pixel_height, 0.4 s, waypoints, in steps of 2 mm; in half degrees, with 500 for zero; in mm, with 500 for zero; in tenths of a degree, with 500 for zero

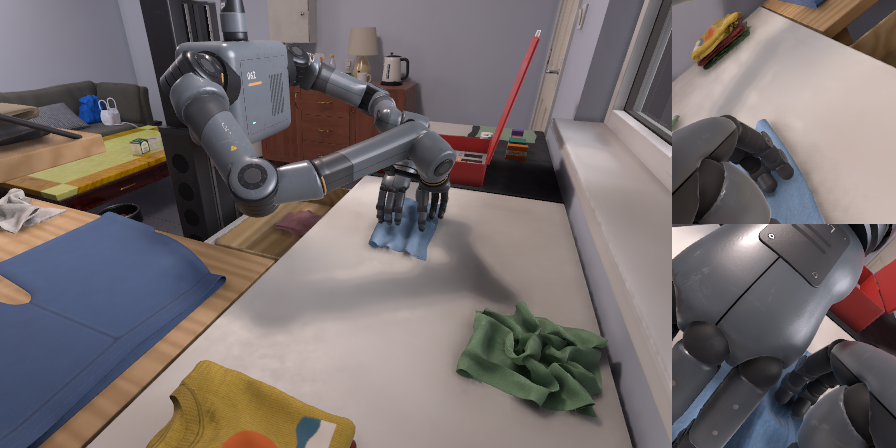R 221 414 810, 1 100 1, 40 -1 92, 54, tips 17 12 124, 27 82 125, 6 81 124, -16 83 121. L 136 412 841, -1 100 0, 39 1 92, 53, tips 17 -12 124, 27 -82 125, 6 -82 125, -16 -83 121. Base. Camera 1199, 0 47 88, 100 0 0

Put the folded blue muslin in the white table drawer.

R424220389500500500501t500500500i500500500m500500500r500500500 L388214390500500500501t500500500i500500500m500500500r500500500 B500500500
